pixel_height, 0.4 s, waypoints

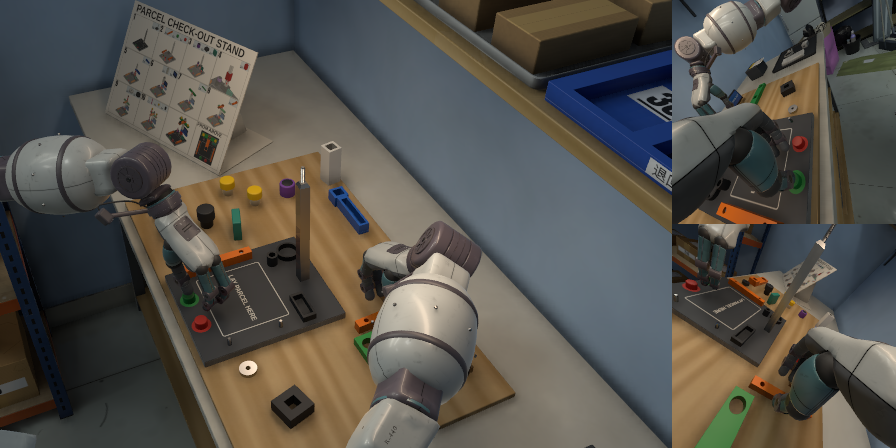R 114 987 938, -3 100 5, -48 -6 87, 33, tips 21 32 153, 30 85 154, 5 84 155. L -227 994 955, 3 100 -1, -83 3 55, 35, tips 21 -32 152, 30 -86 154, 6 -87 155. Base. Camera 1057, 2 65 76, 100 -3 0

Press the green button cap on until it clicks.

R382300068500500500501t500500500i500500500m500500500 L198292062498500498503t501502502i500500500m500500499 B500500500
